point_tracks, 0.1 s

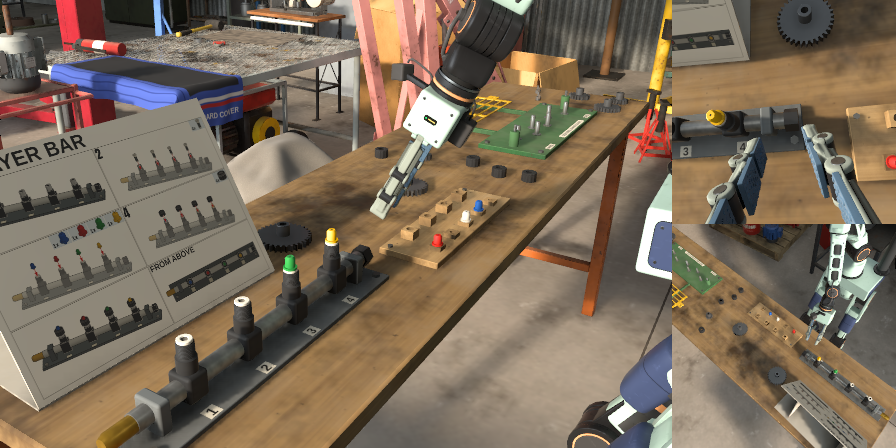R 80 -39 1014, -41 75 51, 40 -36 85, 40. Base. Camera 528, 1 -91 -41
0: (427.7, 130.5, 0.953)
1: (381.9, 203.4, 0.989)
2: (395.1, 190.4, 1.039)
base: (0.000, 0.000, 0.000)

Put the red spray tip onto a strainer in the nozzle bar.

0: (447.7, 135.8, 0.988)
1: (403.1, 205.0, 1.030)
2: (418.6, 192.9, 1.078)
